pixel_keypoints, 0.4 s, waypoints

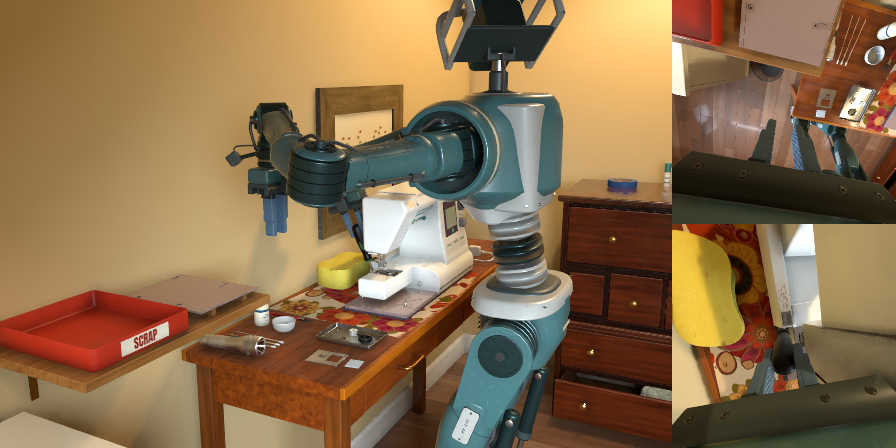R 64 22 1960, 34 92 19, 85 -22 -47, 25. L -115 8 1324, 1 98 21, 51 -19 84, 23. Base. Camera 1382, -2 -98 -21

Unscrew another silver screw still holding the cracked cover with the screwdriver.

R507453500519514493524510508 L438413500
